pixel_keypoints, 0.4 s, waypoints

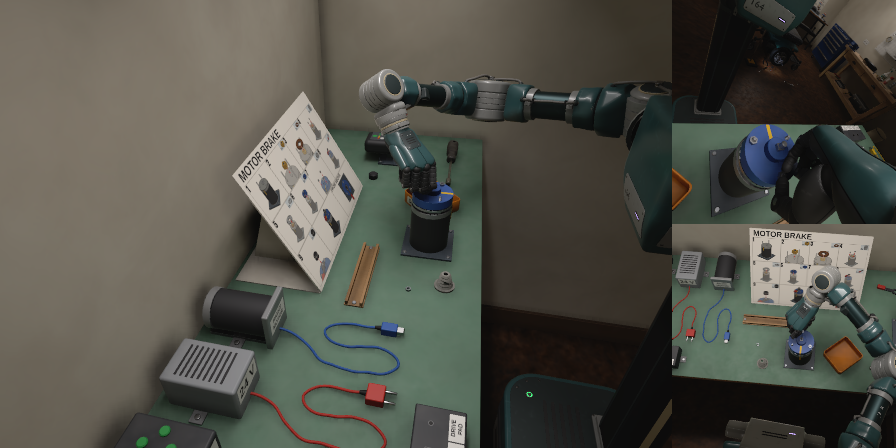R 172 -70 995, 4 80 59, 56 47 -68, 1, tips 18 35 107, 18 57 108, 7 44 74, -10 40 66, -22 39 59. Base. Camera 682, -4 -80 -59

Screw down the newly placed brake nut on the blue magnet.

R582375501578447501579452504t500508496i501493496m500500495r500500495l501500497 B500500500
